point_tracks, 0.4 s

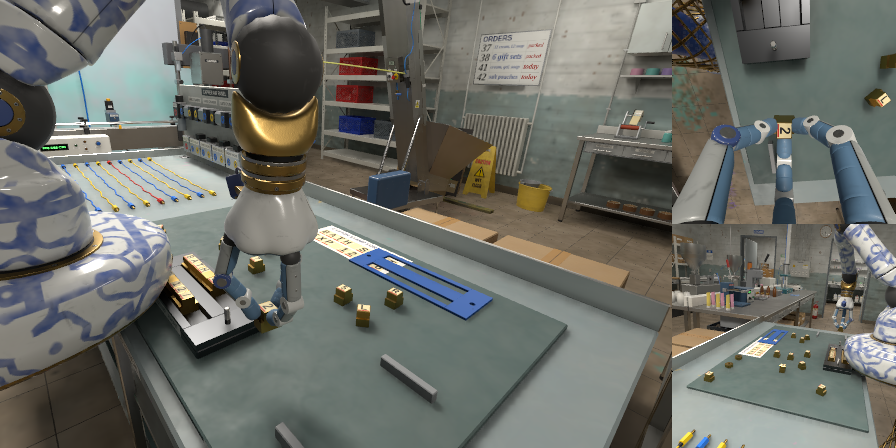R -75 95 405, -11 90 43, 99 5 15, 14, tips 0 -16 146, 15 9 146, -10 6 144. Base. Camera 346, 4 -93 -35
0: (271.6, 210.2, 0.354)
1: (252.7, 307.0, 0.403)
2: (283.5, 307.4, 0.408)
3: (0.000, -0.016, 0.146)
4: (0.015, 0.009, 0.146)
5: (-0.010, 0.006, 0.144)
base: (0.000, 0.000, 0.000)

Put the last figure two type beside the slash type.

0: (258.4, 210.7, 0.349)
1: (246.3, 309.0, 0.398)
2: (264.6, 307.9, 0.404)
3: (0.000, -0.009, 0.143)
4: (0.006, -0.001, 0.140)
5: (-0.006, 0.004, 0.141)
